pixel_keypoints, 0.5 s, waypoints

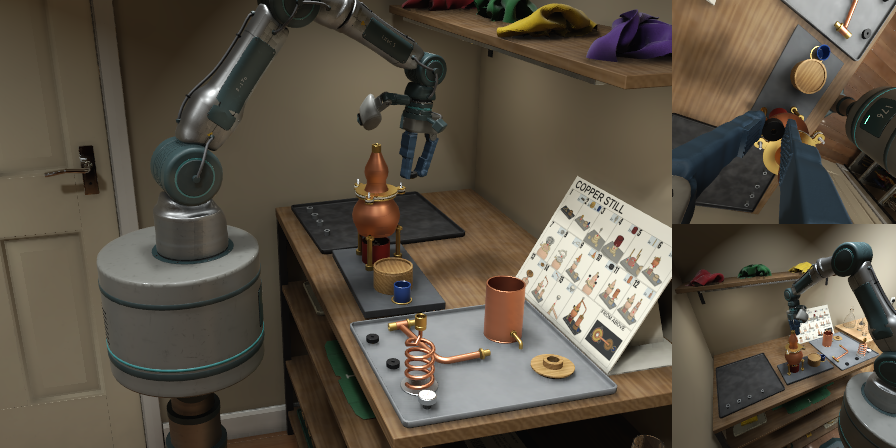R 171 -122 1861, -14 95 28, -88 1 -47, 25. Base. Camera 825, -2 -93 -36

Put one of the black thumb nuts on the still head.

R578356507576429506564428508 B500500500
